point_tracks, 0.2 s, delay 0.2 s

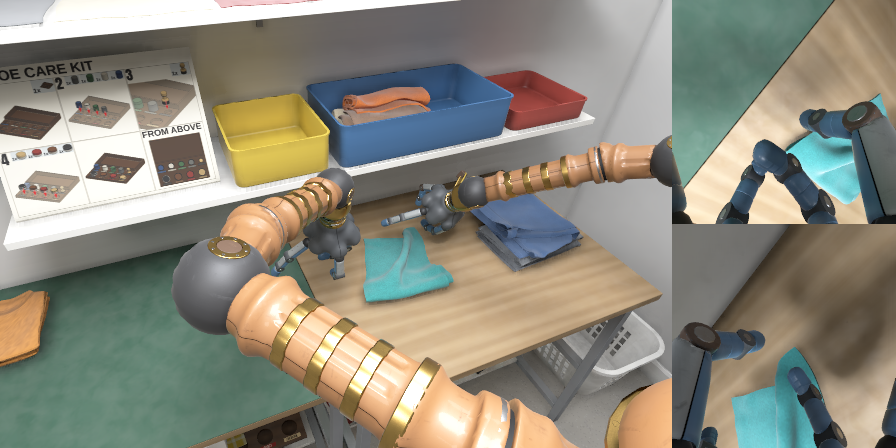R 274 -27 1354, -27 19 95, 24 96 -12, 43, tips 0 -42 179, 139 0 161, 0 20 179, -138 0 161. L -15 93 1089, -4 58 81, -31 -78 54, 48, tips 0 38 179, 140 0 161, -1 -30 179, 23 0 138. Base. Camera 920, 1 -77 -64
0: (441.4, 206.0, 1.241)
1: (419.7, 204.9, 1.358)
2: (424.9, 224.2, 1.351)
3: (0.000, -0.042, 0.179)
4: (0.139, 0.000, 0.161)
5: (0.000, 0.020, 0.179)
6: (-0.138, 0.000, 0.161)
10: (330.6, 233.0, 0.992)
11: (325.3, 248.8, 1.108)
12: (333.3, 271.0, 1.071)
13: (0.000, 0.038, 0.179)
14: (0.140, 0.000, 0.161)
15: (-0.001, -0.030, 0.179)
16: (0.023, 0.000, 0.138)
base: (0.000, 0.000, 0.000)

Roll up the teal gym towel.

0: (445.8, 203.1, 1.188)
1: (423.6, 206.8, 1.307)
2: (430.1, 226.3, 1.292)
3: (0.000, -0.042, 0.178)
4: (0.140, 0.000, 0.160)
6: (-0.139, 0.000, 0.161)
10: (330.7, 232.9, 0.992)
11: (325.3, 248.8, 1.108)
12: (333.4, 270.9, 1.071)
15: (0.000, -0.030, 0.179)
